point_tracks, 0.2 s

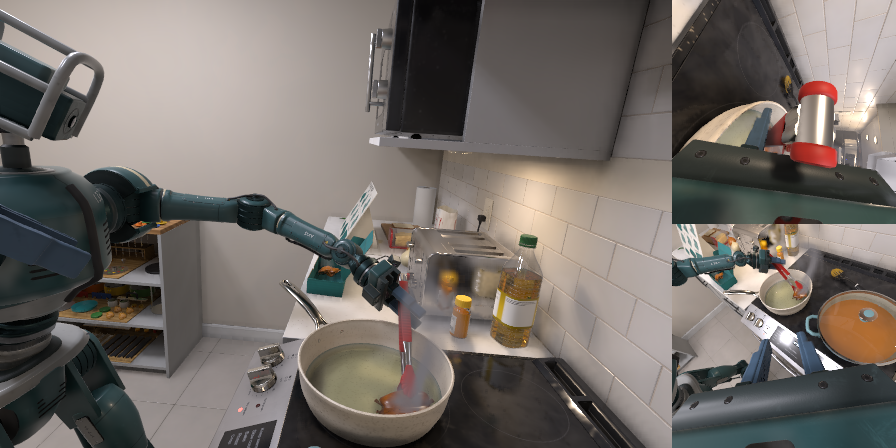R -217 22 272, 50 50 71, 72 20 -66, 36. L 162 188 700, 65 57 -51, 3 -68 -73, 35. Base. Camera 470, 6 -97 -24
0: (-177.6, 153.3, 0.187)
1: (52.6, 242.2, 0.291)
2: (66.8, 260.6, 0.253)
10: (373.3, 277.6, 0.761)
11: (417.9, 309.1, 0.680)
12: (412.6, 322.3, 0.720)
base: (0.000, 0.000, 0.000)

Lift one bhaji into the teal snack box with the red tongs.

0: (-178.1, 153.3, 0.187)
1: (52.4, 242.1, 0.291)
2: (66.6, 260.6, 0.253)
10: (374.0, 275.6, 0.754)
11: (418.7, 308.5, 0.677)
12: (414.3, 319.5, 0.709)
